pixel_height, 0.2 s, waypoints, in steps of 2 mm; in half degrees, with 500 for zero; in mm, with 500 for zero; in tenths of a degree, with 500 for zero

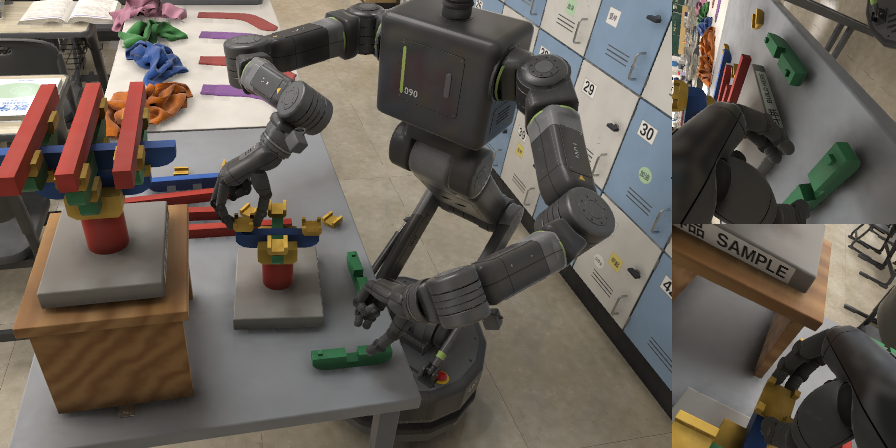R -130 600 806, 0 98 -19, -99 -2 -11, 29, tips 15 24 124, 24 68 125, 6 68 125, -10 43 56, -22 41 51. L 92 706 648, -49 87 -9, 18 0 -98, 43, tips 15 -18 124, 24 -76 125, 6 -76 125, -10 -40 66, -21 -39 60. Base. Camera 1571, 3 60 80, 100 -5 0

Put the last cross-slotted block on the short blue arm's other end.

R242221484500500500485t501514497i499493499m500493498r500500500l501499501 L368333433500500500499t500500500i500500501m500500500r499499500l500500500 B500500500
